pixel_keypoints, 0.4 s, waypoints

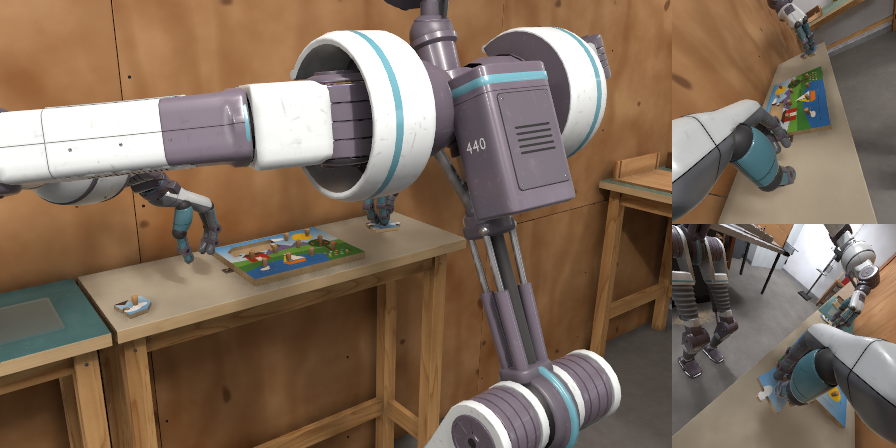R 117 -19 1573, -1 96 28, -63 21 -75, 1, tips 22 45 154, 34 65 155, 8 67 155. L -301 57 1362, 5 94 34, -51 32 -80, 34, tips 21 -31 153, 34 -85 155, 9 -85 155. Base. Camera 552, -1 -95 -31

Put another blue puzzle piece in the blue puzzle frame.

R528418497530488495525488502t500505498i499498499m500497499 L327469465324555471345546458t500501500i500499500m500501500 B500500500
